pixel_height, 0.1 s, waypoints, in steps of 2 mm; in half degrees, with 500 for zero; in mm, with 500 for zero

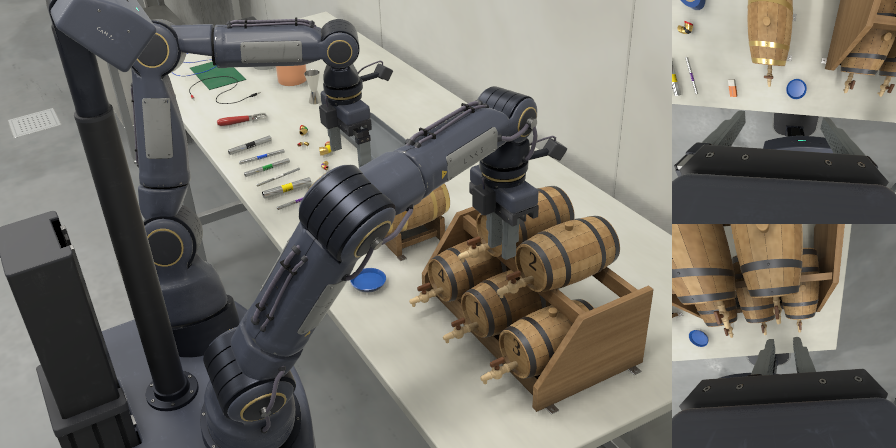R 184 773 1055, 0 100 0, 44 0 -90, 26. L -47 770 1364, 0 100 0, 44 0 -90, 110. Camera 1887, -5 56 83, 100 9 0

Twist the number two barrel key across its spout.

R513262530500500500500 L345154558500500500500
